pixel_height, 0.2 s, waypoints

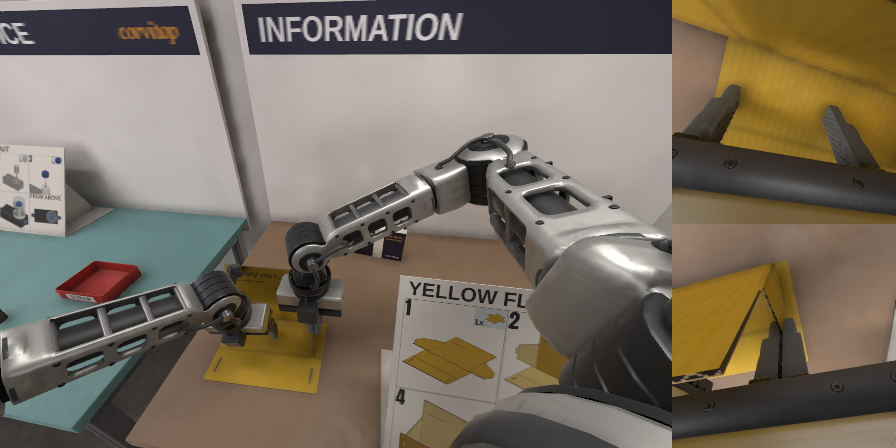R -43 446 294, 0 100 3, 99 0 -12, 1. L -182 501 315, 1 95 31, 100 0 -2, 83. Base. Camera 517, 0 56 83, 100 0 0

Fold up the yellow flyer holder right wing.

R314328061500499500499 L244326033500496498491 B500500500
